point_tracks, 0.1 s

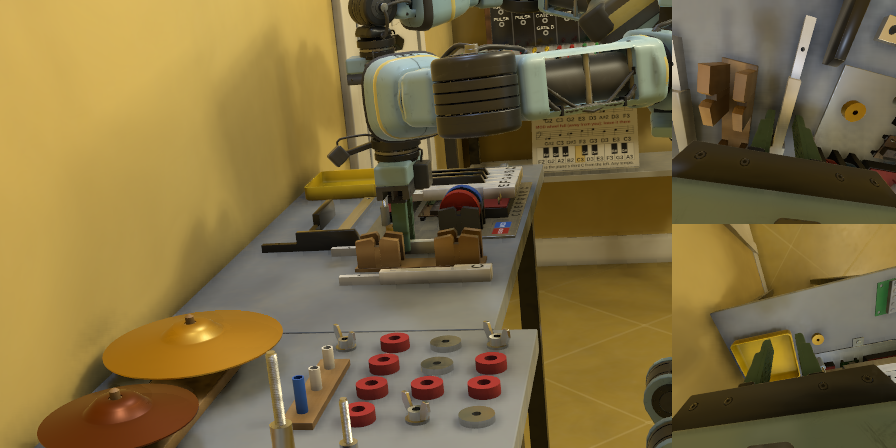R 88 -190 2066, 11 96 26, 96 -4 -26, 32. L 100 22 1617, 11 96 26, 24 -28 93, 26. Base. Camera 468, -11 -96 -26
0: (376.4, 54.9, 2.035)
1: (369.2, 120.8, 2.073)
2: (396.5, 119.0, 2.059)
10: (396.5, 157.4, 1.586)
11: (407.2, 233.9, 1.638)
12: (401.4, 243.0, 1.596)
base: (0.000, 0.000, 0.000)

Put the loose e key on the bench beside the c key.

0: (376.5, 54.9, 2.035)
1: (369.2, 120.7, 2.073)
2: (396.5, 119.1, 2.059)
10: (395.3, 141.9, 1.581)
11: (406.0, 219.1, 1.634)
12: (400.4, 227.9, 1.591)
